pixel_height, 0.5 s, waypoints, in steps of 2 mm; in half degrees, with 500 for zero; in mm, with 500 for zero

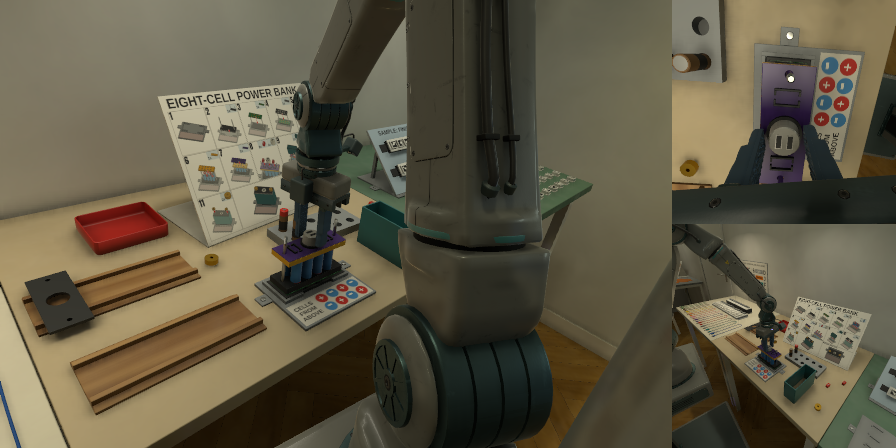R 1 377 643, 2 100 2, 79 0 -61, 36. Camera 1282, 6 48 88, 99 -12 0

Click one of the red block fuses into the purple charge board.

R315210473500501500500
